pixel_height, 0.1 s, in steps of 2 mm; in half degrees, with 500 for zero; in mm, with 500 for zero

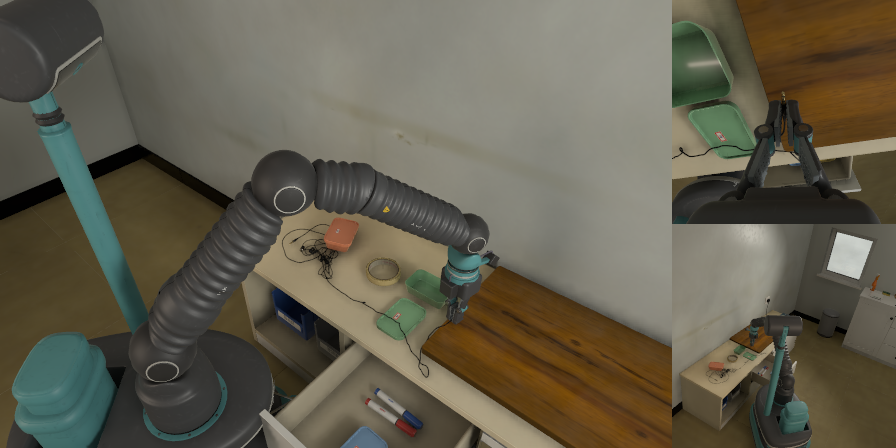R 231 828 728, 0 100 0, 60 0 -80, 5. Camera 1282, -3 61 79, 100 4 0

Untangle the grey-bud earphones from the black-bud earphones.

R455311234500481500495
